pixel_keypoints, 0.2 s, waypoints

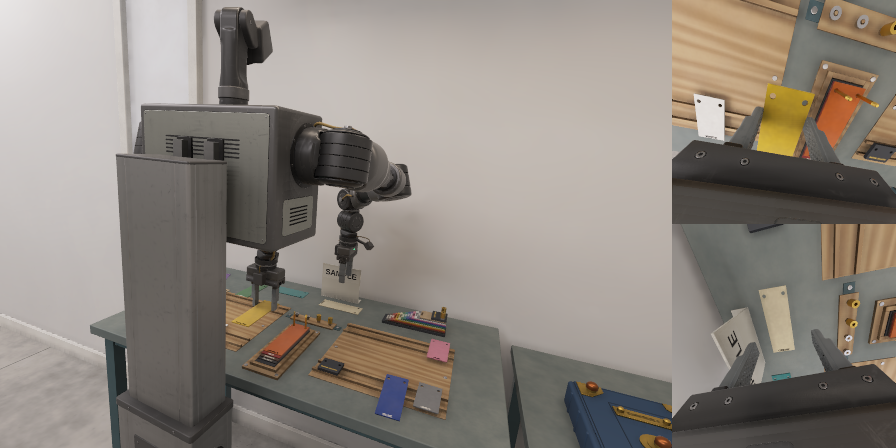R 35 191 1305, -8 98 20, -32 17 -93, 74. L -222 249 1103, -7 98 20, 93 14 -35, 57. Base. Camera 1437, 7 -98 -21

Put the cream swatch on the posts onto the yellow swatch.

R512532509514572508505584511 L445568478453628480434621477 B500500500
